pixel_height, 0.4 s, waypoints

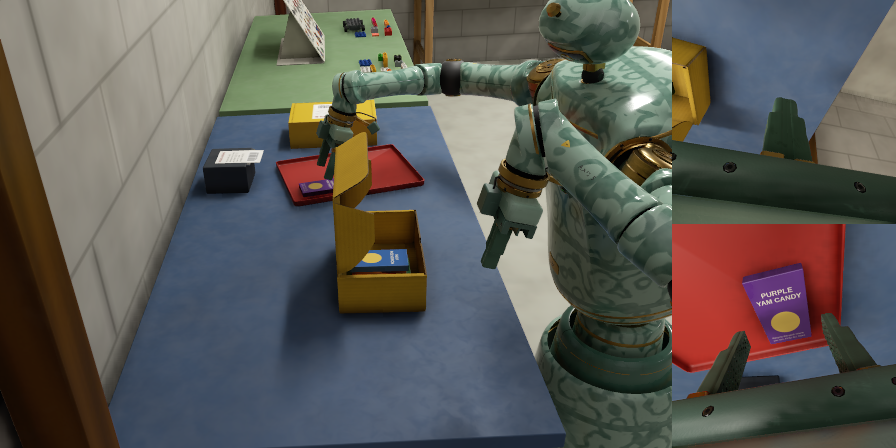R -60 706 1521, -33 94 -8, 24 0 -97, 71. L 205 556 850, -26 97 -1, 2 0 -100, 0. Base. Camera 768, -2 50 87, 100 5 0

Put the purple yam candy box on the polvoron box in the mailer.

R319184017500500501500 L489258213 B500500500
